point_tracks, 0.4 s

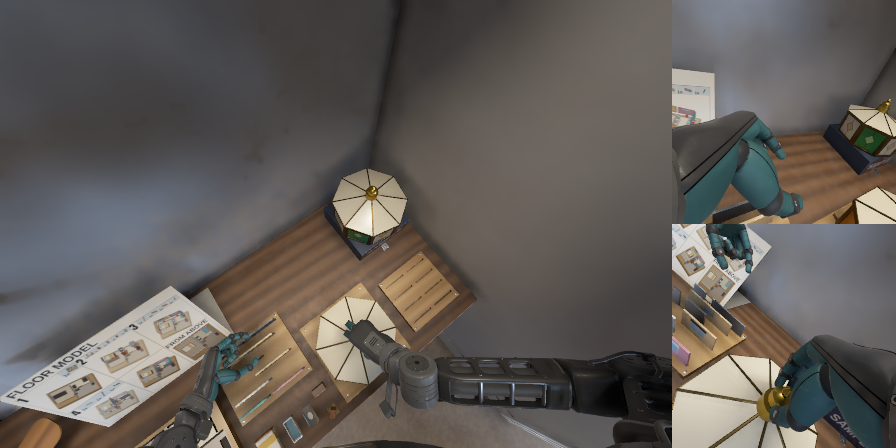R 60 304 722, -5 33 94, -74 -65 19, 22, tips 15 28 124, 24 65 125, 6 66 124, -10 41 65. L -219 312 684, 66 -8 75, 47 82 -32, 32, tips 15 -14 124, 15 -79 126, 6 -44 74, -10 -40 66. Base. Head -7 69. Camera 1739, 0 -36 -93
0: (364.8, 341.7, 0.610)
1: (364.0, 344.2, 0.718)
2: (351.9, 332.6, 0.726)
3: (0.015, 0.028, 0.124)
4: (0.024, 0.065, 0.125)
5: (0.006, 0.066, 0.124)
6: (-0.010, 0.041, 0.065)
10: (197.6, 371.5, 0.595)
11: (251.1, 358.3, 0.676)
12: (243.4, 337.9, 0.693)
13: (0.015, -0.014, 0.124)
14: (0.015, -0.079, 0.126)
15: (0.006, -0.044, 0.074)
16: (-0.010, -0.040, 0.066)
base: (0.000, 0.000, 0.000)
head: (-0.118, 1.200)

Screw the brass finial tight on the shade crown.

0: (363.4, 341.1, 0.609)
1: (359.4, 342.5, 0.719)
2: (355.3, 332.9, 0.726)
3: (0.016, 0.043, 0.121)
4: (0.023, 0.059, 0.124)
5: (0.006, 0.061, 0.123)
6: (-0.010, 0.041, 0.060)
10: (197.5, 371.4, 0.594)
11: (251.1, 358.2, 0.676)
12: (243.4, 337.9, 0.693)
15: (0.006, -0.044, 0.075)
